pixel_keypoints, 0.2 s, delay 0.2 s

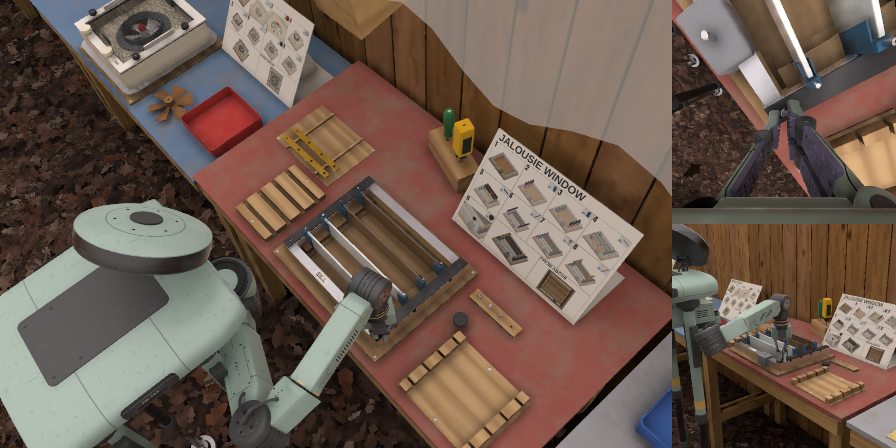R 105 261 1532, 13 52 84, 98 -21 -2, 8. Base. Camera 1520, -12 -52 -85

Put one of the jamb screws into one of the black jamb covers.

R538630500534662500551657500
